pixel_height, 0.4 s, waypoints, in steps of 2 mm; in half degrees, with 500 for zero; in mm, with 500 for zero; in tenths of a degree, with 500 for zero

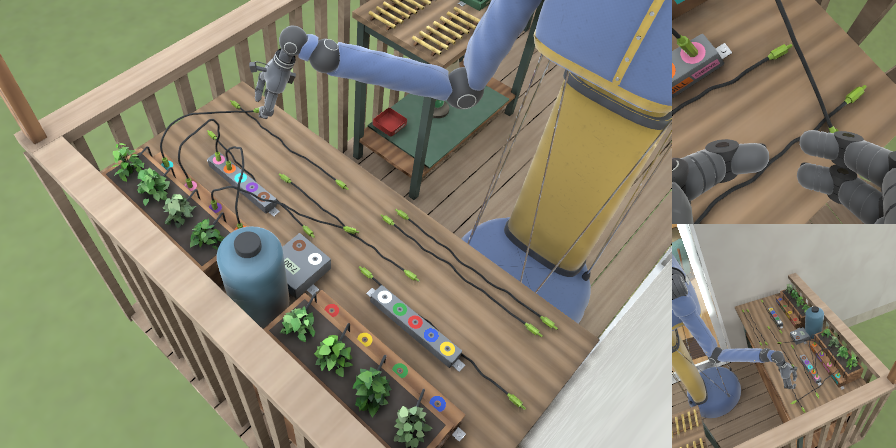R -225 1265 1338, -41 91 1, -6 -4 100, 24, tips 0 -24 159, 15 22 160, -15 22 160. Base. Camera 2195, 0 81 58, 100 0 0

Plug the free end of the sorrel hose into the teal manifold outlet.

R257090462508456490499t500500500i500500500m500500500 B500500500
